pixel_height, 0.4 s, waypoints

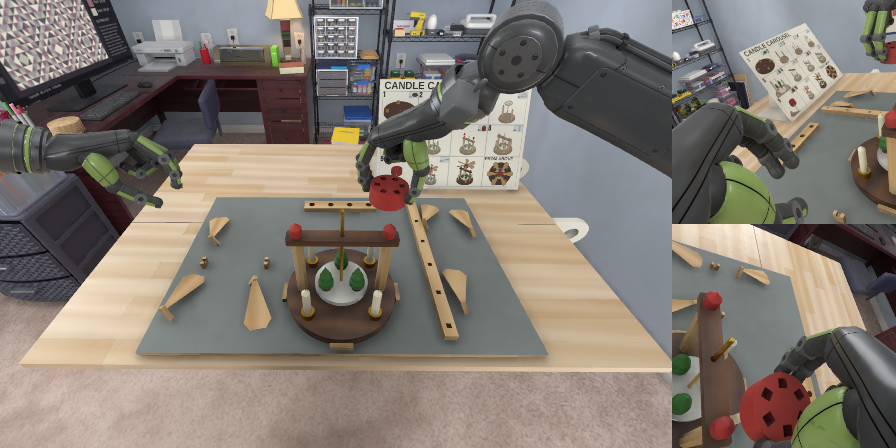R 82 254 364, 0 100 0, -82 0 57, 52, tips 15 14 124, 24 81 125, 6 81 125, -11 42 56, -22 42 51. L -267 261 368, 56 83 -2, -59 38 -71, 23, tips 14 -27 124, 24 -66 125, 6 -66 125, -10 -40 66, -21 -39 60. Base. Head 0 42. Camera 500, 0 67 74, 100 0 0

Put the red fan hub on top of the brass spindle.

R346184269500491500485t501518497i499491499m500491498r500500500l500500500 L163190240t500500500i500500500m500499500r500500500l500500500 B500500500
